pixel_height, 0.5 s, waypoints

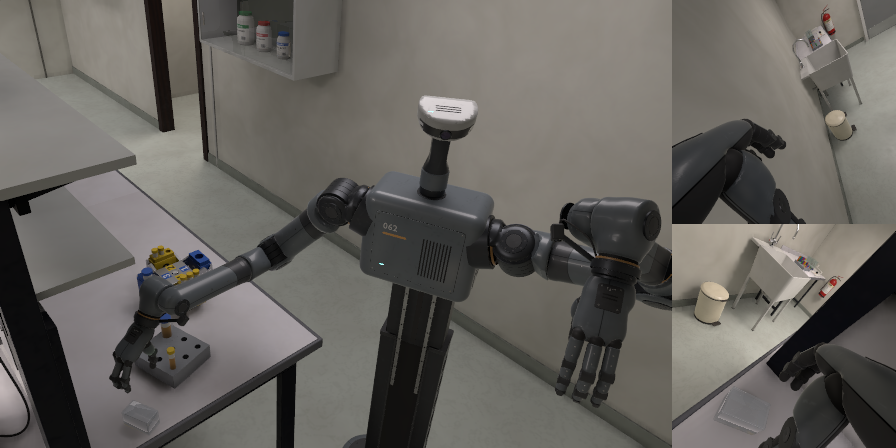R -438 1083 966, 0 100 1, -54 0 -84, 72, tips 16 3 123, 28 91 124, 6 91 125, -13 41 66. L 390 580 577, 0 100 0, 40 0 92, 96, tips 17 13 122, 29 -106 123, 6 -107 125, -18 -107 121. Base. Camera 1238, 3 53 85, 100 -6 0

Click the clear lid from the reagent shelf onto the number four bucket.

R137401092499478500499t500500500i500500500m500500500r500500500 L572361657
